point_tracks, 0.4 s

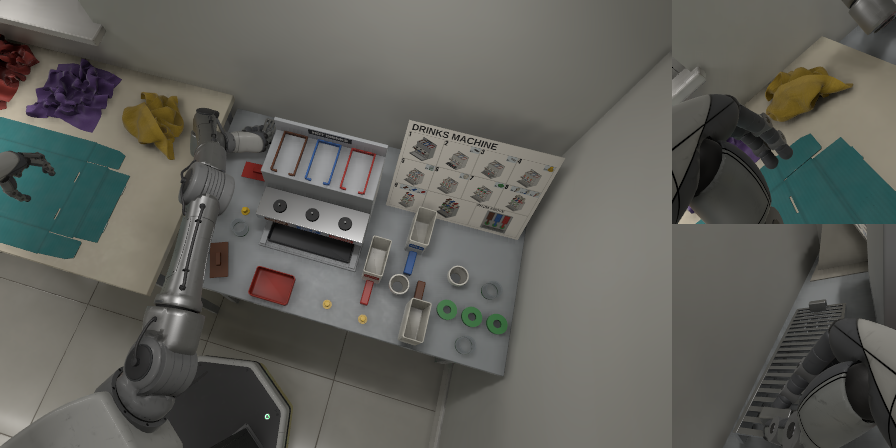R -234 -312 1408, 23 -48 85, 96 28 -10, 0, tips 16 37 134, 17 60 135, 7 48 75, -11 43 66. L -767 -102 1099, 0 33 94, -40 87 -30, 67, tips 12 -9 134, 26 -92 136, 7 -93 135, -11 -44 71. Base. Camera 1271, 0 -33 -94
0: (249.6, 139.7, 1.306)
1: (261.1, 127.5, 1.409)
2: (266.9, 129.1, 1.407)
3: (0.016, 0.037, 0.134)
4: (0.017, 0.060, 0.135)
5: (0.007, 0.048, 0.075)
6: (-0.011, 0.043, 0.066)
10: (1.7, 161.4, 0.986)
11: (25.8, 197.5, 1.086)
12: (46.3, 169.1, 1.112)
13: (0.012, -0.009, 0.134)
14: (0.026, -0.092, 0.136)
15: (0.007, -0.093, 0.135)
16: (-0.011, -0.044, 0.071)
base: (0.000, 0.000, 0.000)

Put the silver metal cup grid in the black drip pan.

0: (245.8, 130.1, 1.253)
1: (258.2, 118.2, 1.356)
2: (264.2, 119.8, 1.354)
3: (0.020, 0.072, 0.118)
4: (0.024, 0.028, 0.118)
5: (0.007, 0.048, 0.070)
6: (-0.011, 0.045, 0.061)
10: (1.5, 161.6, 0.985)
11: (25.7, 197.6, 1.086)
12: (46.2, 169.3, 1.112)
15: (0.007, -0.092, 0.135)
